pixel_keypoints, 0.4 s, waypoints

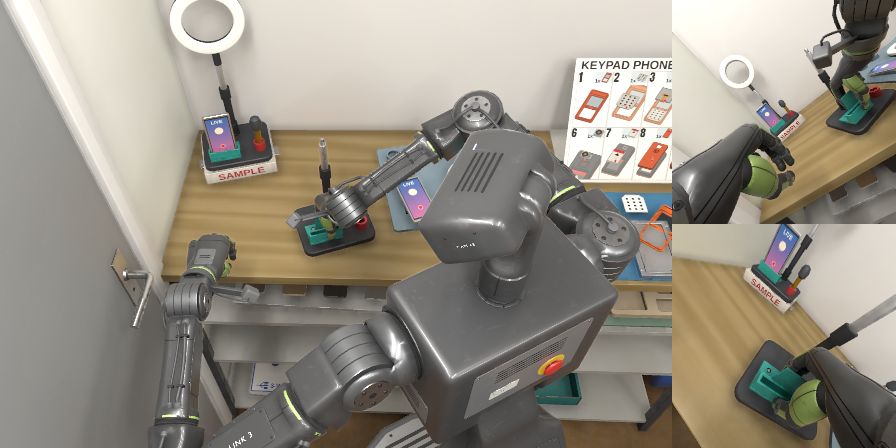R -17 14 1396, 3 62 78, -28 -75 60, 13, tips 15 33 124, 24 61 125, 6 61 126, -10 43 56, -22 42 50. L -220 75 1262, 6 23 97, -3 97 -23, 4, tips 15 -37 124, 24 -56 125, 6 -56 125, -10 -40 66, -22 -39 60. Base. Camera 1148, -5 -62 -78

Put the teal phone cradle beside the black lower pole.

R489458503492516506490506500t502518494i498492497m500492497r500500500l500500500 L377537500391565499392543501t500500500i500500500m500500500r500500500l500500500 B500500500
